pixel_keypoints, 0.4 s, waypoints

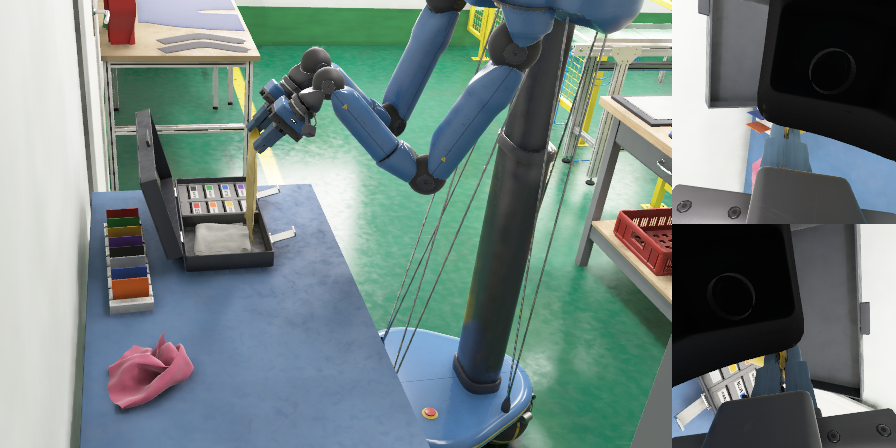R -205 -238 1975, -70 70 13, -66 -56 -51, 9. L -181 -186 1889, -74 62 28, 66 56 51, 2. Base. Camera 1102, 8 -86 -50

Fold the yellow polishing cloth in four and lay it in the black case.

R441320505413378505407370507 L451350505419403505414398507 B500500500
